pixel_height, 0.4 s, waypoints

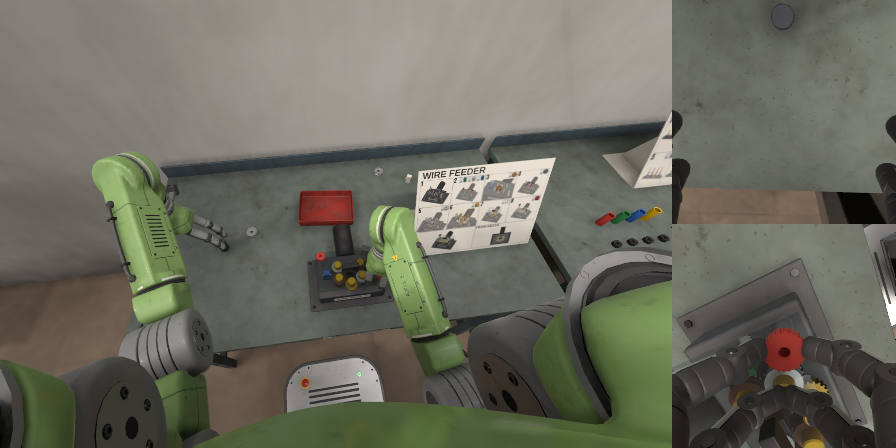R 112 700 273, 0 100 0, -28 0 -96, 19, tips 19 -17 145, 18 18 145, -18 4 146, -18 -4 146. L -369 606 319, 0 100 0, 99 0 14, 126, tips 18 74 147, 18 -74 147, -18 -74 147, -18 74 147. Base. Head -8 58. Camera 830, 0 85 53, 100 0 0

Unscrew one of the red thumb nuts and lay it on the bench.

R376276132500433501485t500533480i500455468m500455461r500545459 L192243224500500500500 B500500500 E499499
